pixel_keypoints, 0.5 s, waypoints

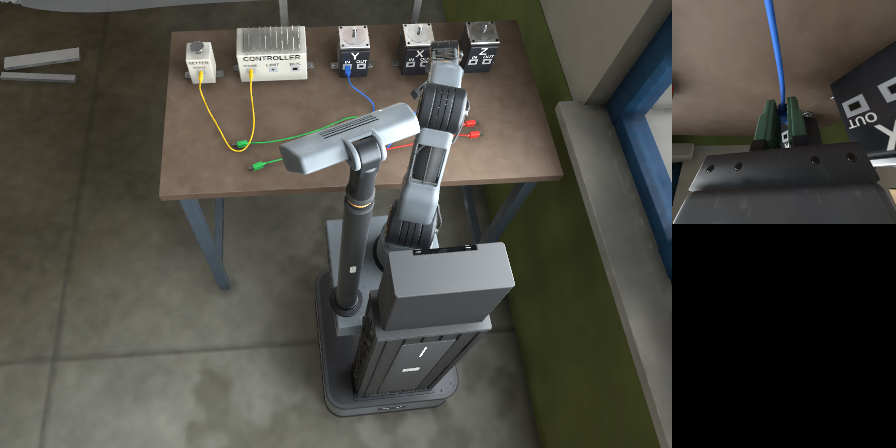R 315 -414 1624, 19 12 97, -76 -61 22, 12. Base. Camera 2163, 3 -45 -89

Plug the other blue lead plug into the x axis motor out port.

R627274466608284470603277462 B500500500
